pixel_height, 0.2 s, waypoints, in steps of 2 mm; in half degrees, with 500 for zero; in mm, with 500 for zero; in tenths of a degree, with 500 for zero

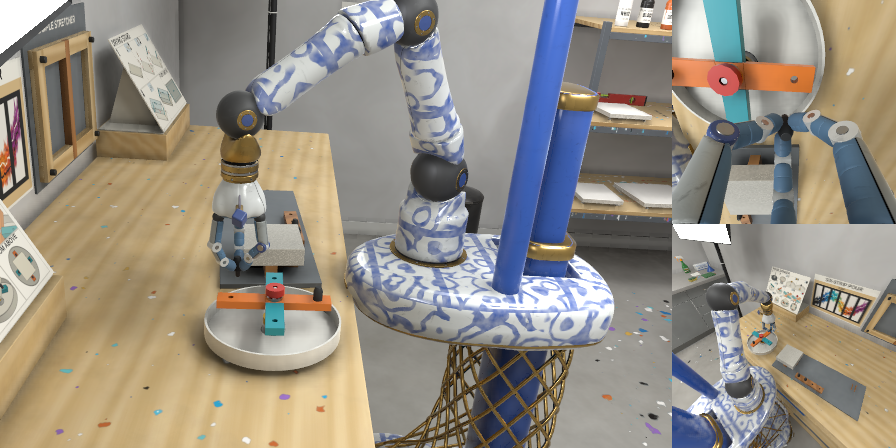R -127 491 1006, 1 100 0, -93 1 38, 9, tips 0 -10 145, 10 7 145, -13 6 145. Base. Camera 1475, 3 38 93, 100 -8 0

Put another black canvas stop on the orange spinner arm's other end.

R231272489499500500514t500524484i469482473m533484474 B500500500
